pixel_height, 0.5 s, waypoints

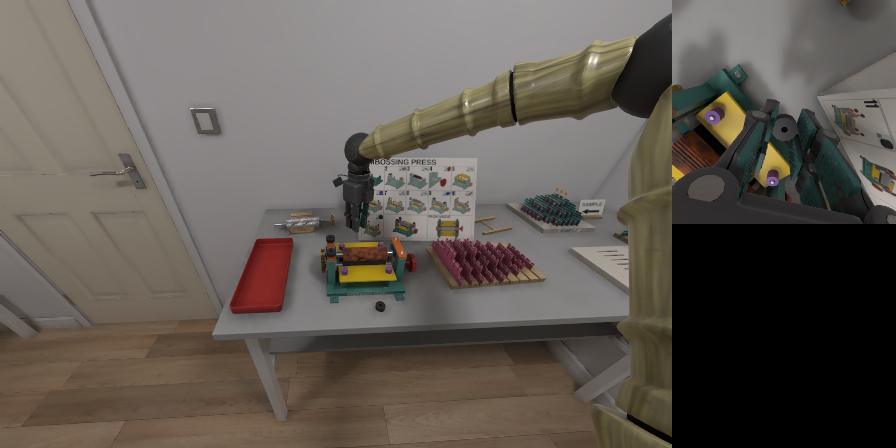R 65 395 607, 0 100 -1, 75 0 66, 23. Base. Camera 511, 0 55 83, 100 0 0

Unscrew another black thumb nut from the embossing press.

R354244024501575500477 B500500500
